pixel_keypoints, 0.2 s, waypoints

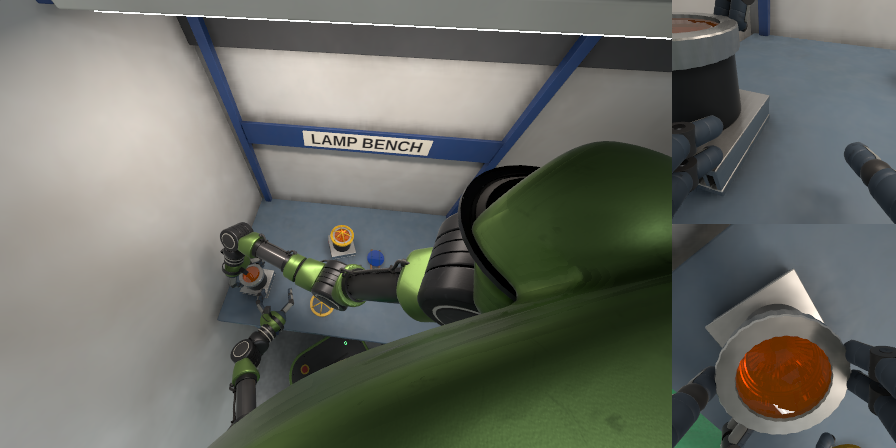R -330 193 864, 6 46 89, 59 -73 34, 83, tips 0 -51 145, 12 48 146, -12 50 146. L -236 273 888, -10 -63 77, 100 -6 8, 86, tips 0 52 146, 12 -51 146, -12 -51 146. Base. Camera 953, 0 -53 -85

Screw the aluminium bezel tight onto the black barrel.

R399557503402579514424567485t500524498i500481499m500478499 L437647503452602502429606507t500500500i500500500m500512500 B500500500
